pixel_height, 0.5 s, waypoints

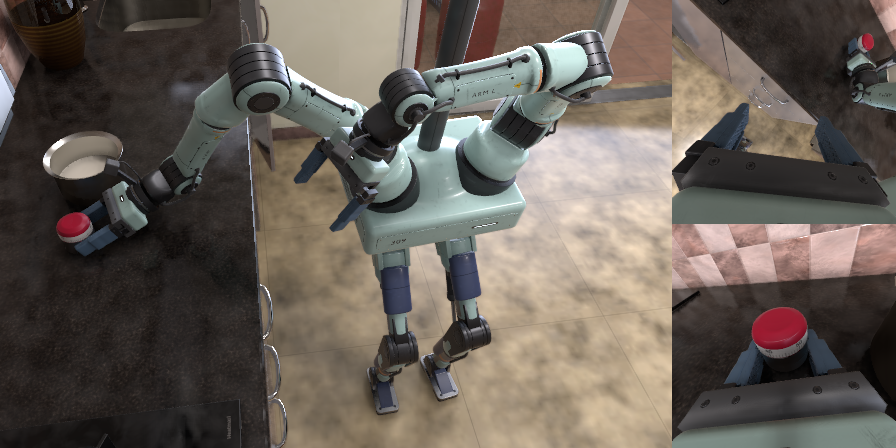R -486 824 752, -84 34 -42, -45 0 89, 59. L -21 661 684, -56 82 -9, -58 -31 76, 94. Camera 844, 0 72 69, 100 0 0

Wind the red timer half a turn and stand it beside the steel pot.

R081236017500500500494 L342212184500500500500
